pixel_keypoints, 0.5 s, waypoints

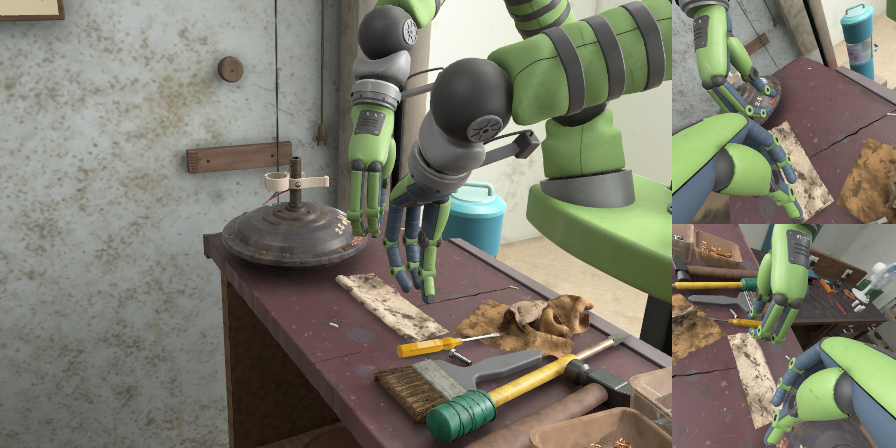R 51 -4 946, 2 88 47, -33 45 -83, 24, tips 15 22 147, 23 60 144, 6 60 144. L 99 70 811, 2 95 30, 42 26 -87, 21, tips 14 -23 146, 23 -59 144, 6 -59 144. Camera 430, 2 -93 -37

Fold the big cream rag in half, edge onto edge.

R540366513543482507535499511t500503500i500498500m500498500 L585440500594599497573580502t500501500i500500500m500500500
